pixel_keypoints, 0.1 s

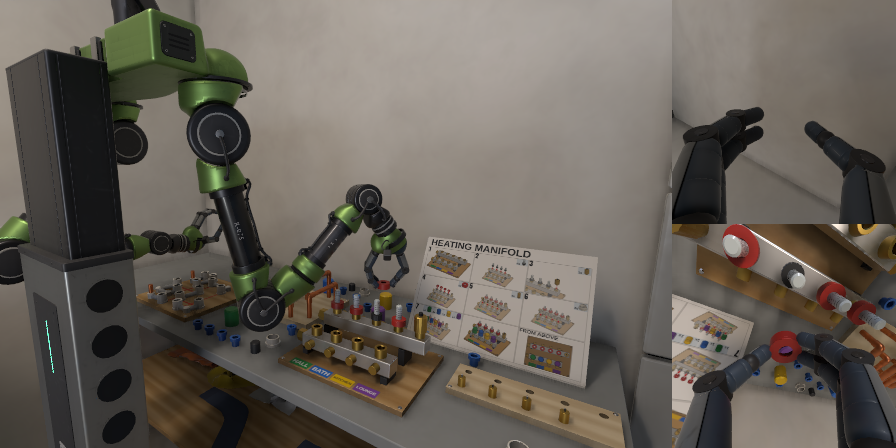R 128 151 928, -4 93 38, -100 -7 6, 26, tips 0 -22 145, 12 22 146, -12 21 147. L -427 -15 1262, 51 -58 64, 26 81 53, 44, tips 0 31 145, 12 -30 147, -12 -30 147. Base. Camera 481, 0 -99 -17

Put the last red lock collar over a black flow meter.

R547526442548591445535591440t500509497i500492498m500491497 L356522500386505502376479498t500500500i500500500m500500500 B500500500
